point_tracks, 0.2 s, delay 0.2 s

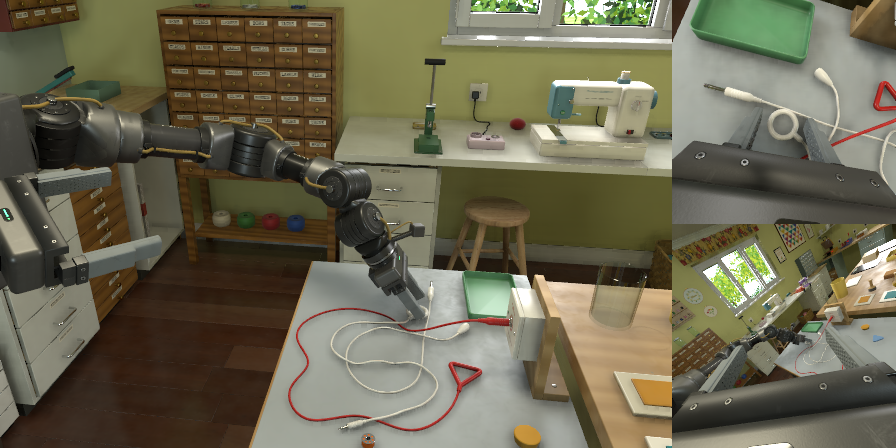R -224 -14 566, 73 -22 65, 62 61 -49, 110. L 166 159 1095, 58 76 29, -13 43 -89, 59. Camera 1468, 0 -90 -44
0: (-9.4, 237.4, 0.489)
1: (96.3, 174.6, 0.598)
2: (149.6, 249.8, 0.535)
10: (384.0, 257.7, 1.061)
11: (417.0, 313.1, 1.060)
12: (416.8, 291.2, 1.130)

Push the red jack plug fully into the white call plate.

0: (-10.2, 237.7, 0.488)
1: (95.7, 174.7, 0.597)
2: (149.0, 249.9, 0.534)
10: (383.4, 261.5, 1.064)
11: (416.4, 316.7, 1.063)
12: (416.2, 294.6, 1.133)
